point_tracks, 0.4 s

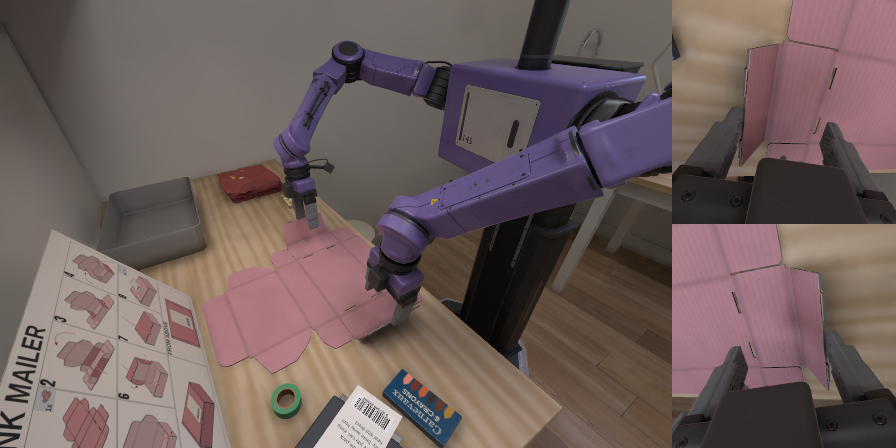R -83 -14 865, 14 90 42, -49 -31 82, 79. L 98 152 611, -6 72 69, -51 -62 60, 79. Base. Camera 550, -5 -82 -57
0: (297.8, 177.3, 0.815)
1: (313.4, 223.5, 0.825)
2: (298.8, 213.1, 0.906)
10: (395.7, 261.1, 0.528)
11: (369.8, 281.2, 0.641)
12: (399.7, 319.3, 0.581)
base: (0.000, 0.000, 0.000)

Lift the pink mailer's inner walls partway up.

0: (292.0, 180.9, 0.772)
1: (308.5, 230.4, 0.785)
2: (291.9, 215.6, 0.872)
10: (369.3, 251.2, 0.533)
11: (348.7, 274.5, 0.647)
12: (380.7, 314.6, 0.575)
